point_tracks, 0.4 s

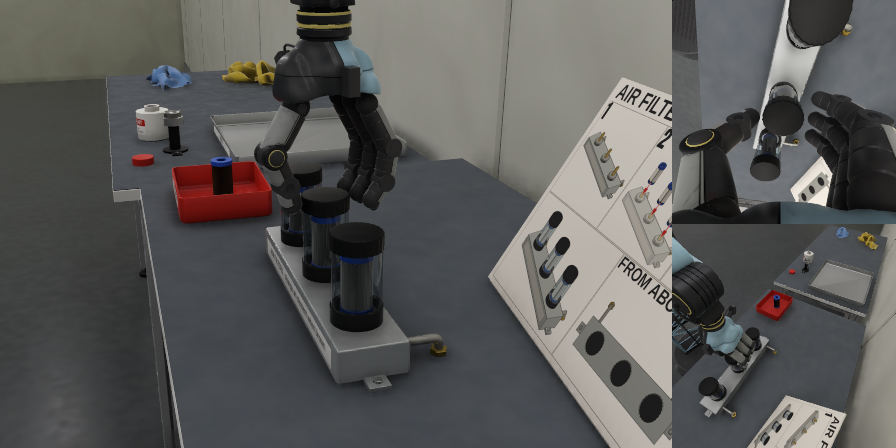R -12 -40 875, 1 93 36, 87 -18 46, 67, tips 0 -46 176, 30 44 178, 0 44 178, -30 44 178. Camera 425, 0 -93 -36
0: (323.9, 87.0, 0.832)
1: (292.1, 195.1, 0.855)
2: (356.4, 183.1, 0.895)
3: (0.000, -0.046, 0.176)
4: (0.030, 0.044, 0.178)
5: (0.000, 0.044, 0.178)
6: (-0.030, 0.044, 0.178)

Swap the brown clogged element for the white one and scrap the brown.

0: (324.1, 87.0, 0.832)
1: (315.9, 200.9, 0.835)
2: (333.6, 178.2, 0.914)
6: (-0.030, 0.043, 0.178)
